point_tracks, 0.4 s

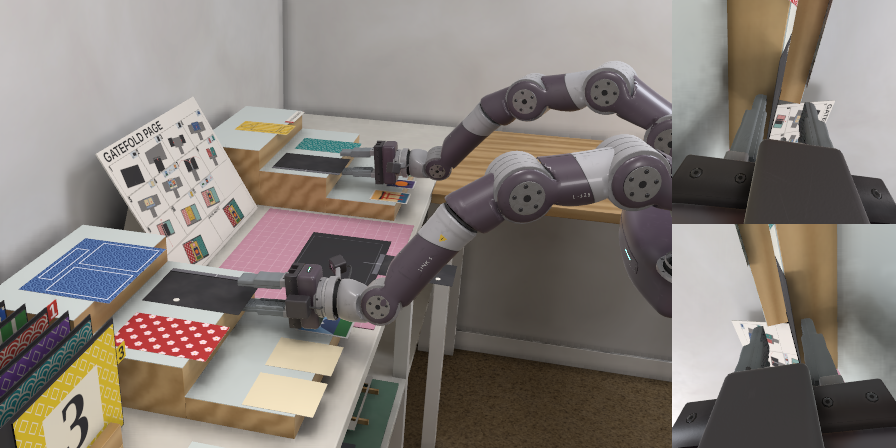R 26 -150 1816, -97 -4 25, 7 92 38, 36. L -143 112 1229, -97 -4 25, -6 -92 -39, 36. Base. Camera 713, 2 -91 -41
0: (394.6, 161.7, 1.785)
1: (345.0, 149.9, 1.805)
2: (346.5, 172.0, 1.826)
10: (318.1, 296.0, 1.199)
11: (245.9, 276.1, 1.218)
12: (249.6, 306.2, 1.240)
base: (0.000, 0.000, 0.000)

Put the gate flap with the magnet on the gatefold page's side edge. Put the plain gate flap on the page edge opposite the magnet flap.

0: (392.6, 161.6, 1.785)
1: (343.0, 149.8, 1.805)
2: (344.5, 171.8, 1.827)
10: (317.8, 296.9, 1.199)
11: (245.6, 276.6, 1.218)
12: (249.2, 306.7, 1.240)
